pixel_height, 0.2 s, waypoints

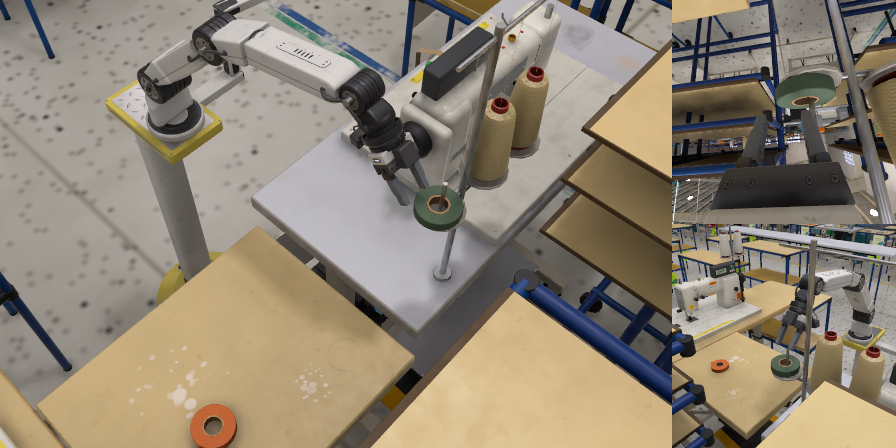R 126 939 722, 46 77 -44, 69 -1 72, 39. Camera 1294, 0 82 57, 100 0 0

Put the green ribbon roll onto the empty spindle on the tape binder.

R392174372500500500500
